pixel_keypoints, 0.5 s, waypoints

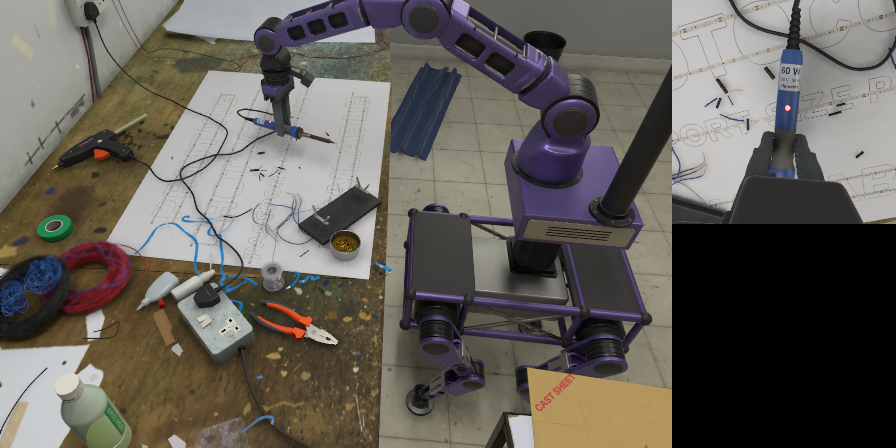R -133 -246 1311, 4 71 70, 46 -64 62, 22. Camera 860, 0 -70 -72

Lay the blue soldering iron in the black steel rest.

R459302427463371437464364429
